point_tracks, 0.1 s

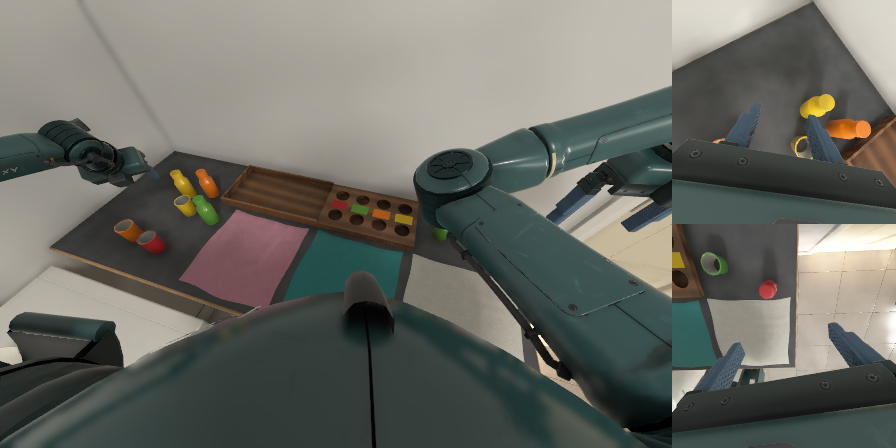R 424 -6 367, 0 62 78, 99 8 -6, 110. L -528 -124 603, -26 10 96, 89 -36 28, 59. Base. Head 6 52. Camera 530, 0 -62 -78
0: (683.2, 156.7, 0.273)
1: (552.0, 216.1, 0.371)
2: (636.8, 222.3, 0.363)
10: (106.7, 160.8, 0.488)
11: (154.9, 172.7, 0.614)
12: (121.7, 181.6, 0.592)
base: (0.000, 0.000, 0.000)
head: (0.101, 0.901)

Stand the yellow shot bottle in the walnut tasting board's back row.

0: (683.1, 156.7, 0.273)
1: (552.0, 216.1, 0.371)
2: (636.8, 222.3, 0.363)
10: (113.1, 159.1, 0.497)
11: (162.2, 171.4, 0.623)
12: (130.1, 178.2, 0.605)
